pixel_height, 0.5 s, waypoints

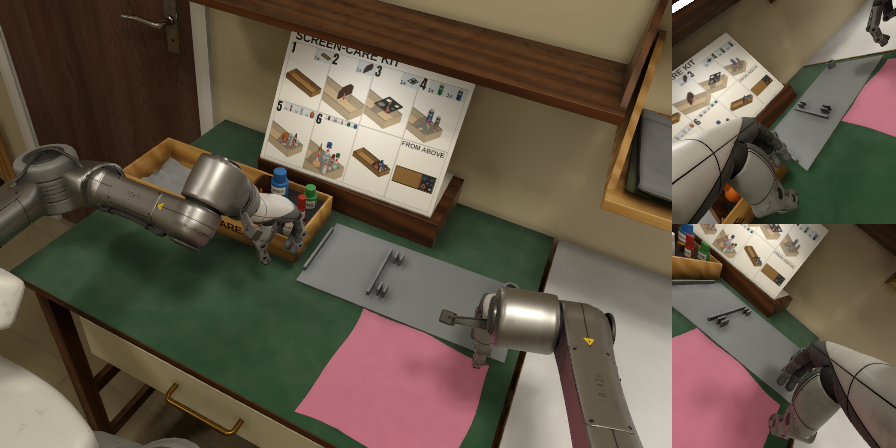R 299 718 547, 0 100 1, 33 -1 94, 40, tips 14 22 134, 26 78 135, 7 79 135, -11 44 71. L -45 702 726, 2 100 3, -73 3 -68, 39, tips 14 -23 134, 25 -79 135, 7 -79 135, -11 -43 72. Base. Camera 800, 6 65 76, 100 -9 0

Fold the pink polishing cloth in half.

R478351070502518500501t500500500i500501500m500500500r500500500 L363299073500500499500t500500500i500500500m500500500r499500500 B500500500
